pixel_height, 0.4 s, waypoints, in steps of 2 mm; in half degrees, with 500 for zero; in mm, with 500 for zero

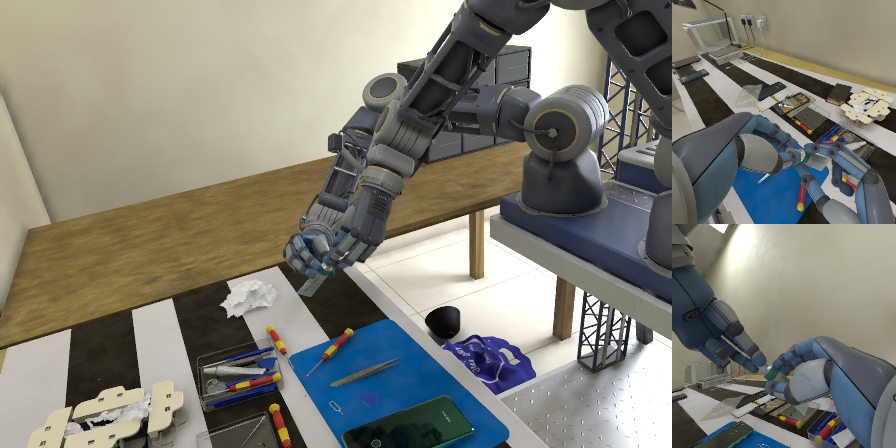R -68 395 691, 38 21 -90, -72 -54 -43, 15, tips 12 26 104, 20 53 105, 5 54 105, -8 36 47. L -44 369 680, -63 77 11, -5 -18 98, 1, tips 14 -33 105, 20 -47 106, 6 -46 106, -8 -34 52. Camera 1225, -5 42 91, 99 11 0

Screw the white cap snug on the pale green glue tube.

R320269415500500500486t501507498i500496499m500497499r500500500 L334256428437578511499t499494498i500503500m499503498r500499497
